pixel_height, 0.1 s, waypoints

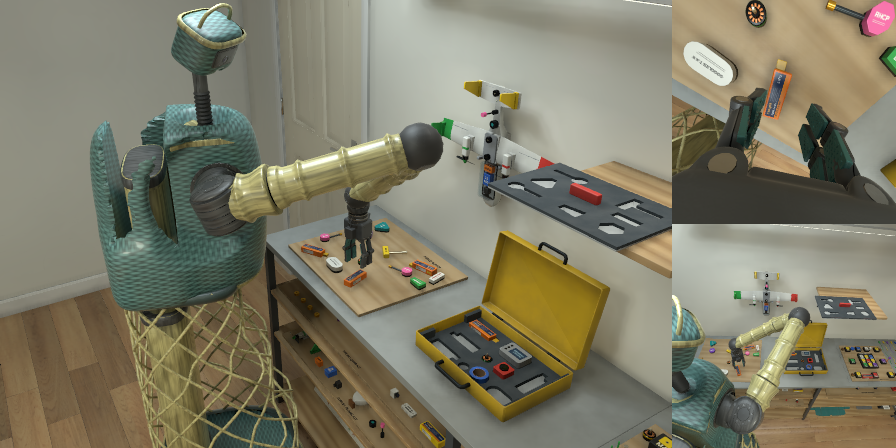R 57 1076 1811, 0 100 0, 75 0 -66, 54. Base. Camera 1188, -1 46 89, 100 2 0

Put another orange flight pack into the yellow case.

R354259099500499500500 B500500500
